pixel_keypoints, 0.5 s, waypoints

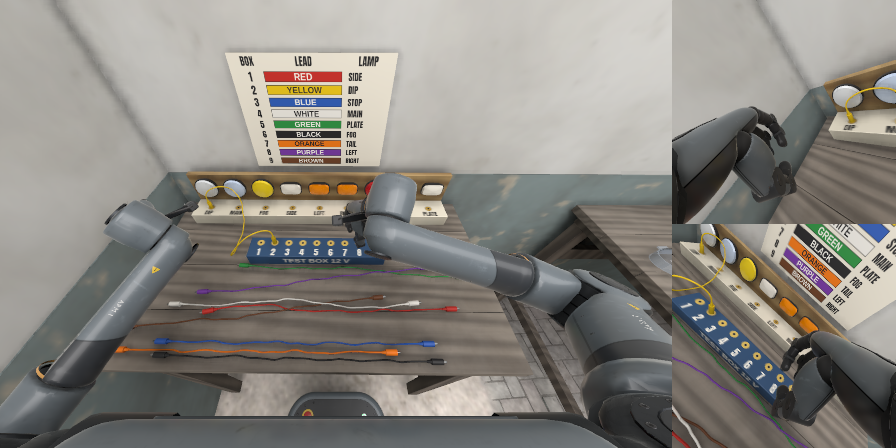R 48 31 574, -4 73 68, -18 -68 71, 10, tips 17 27 108, 26 65 109, 6 44 75, -13 40 67. L -455 9 588, -20 44 88, 75 65 -15, 11, tips 17 -27 107, 26 -65 109, 6 -44 75, -13 -41 66. Base. Head 0 49. Camera 630, 0 -66 -75

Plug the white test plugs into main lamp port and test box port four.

R545531478562576480560555484t500500500i499500500m500500500r500500500 L322525514322568459321548475t500500500i501500500m500500500r500500500 B500500500 E501500
